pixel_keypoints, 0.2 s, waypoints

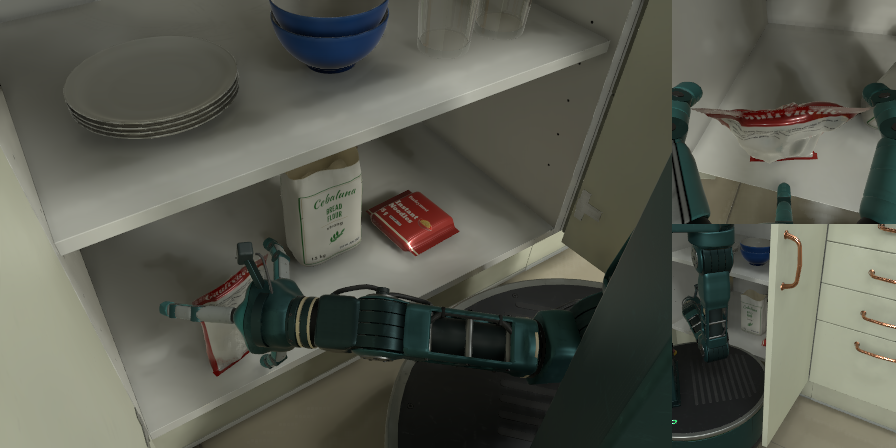R -138 111 803, -55 -2 83, 83 2 55, 148, tips 0 -97 145, 82 48 146, -83 48 146. Camera 739, -2 -72 -69

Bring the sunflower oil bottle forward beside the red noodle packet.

R442637494343622496453613493t500501501i500500500m499501499
